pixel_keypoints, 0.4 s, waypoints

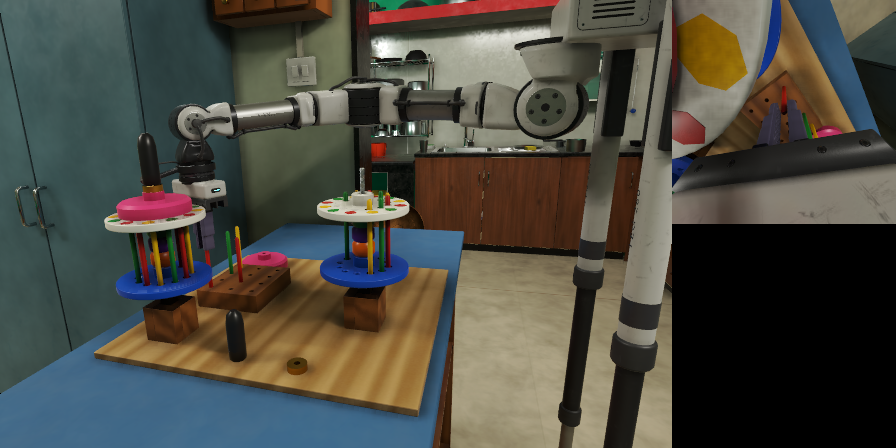R -251 35 831, 4 97 25, -75 -14 64, 11. Base. Camera 1172, -4 -97 -25

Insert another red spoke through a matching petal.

R362431499372524503366522494 B500500500
